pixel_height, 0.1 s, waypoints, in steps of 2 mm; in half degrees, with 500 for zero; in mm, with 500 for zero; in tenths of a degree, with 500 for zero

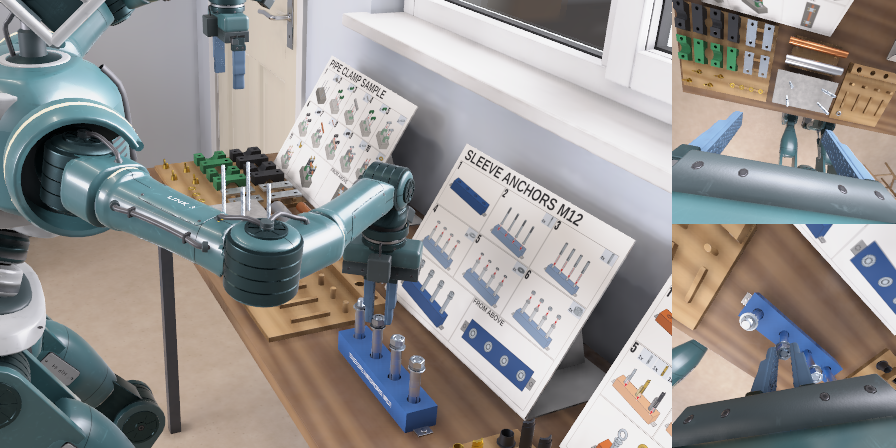R 89 679 1141, 0 100 0, 98 0 -20, 18. L -189 458 1645, 0 100 0, 40 0 -92, 110. Base. Camera 1547, 1 42 91, 100 -4 0

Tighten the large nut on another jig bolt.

R378317431499500501482 L228073544500500500500 B500500500
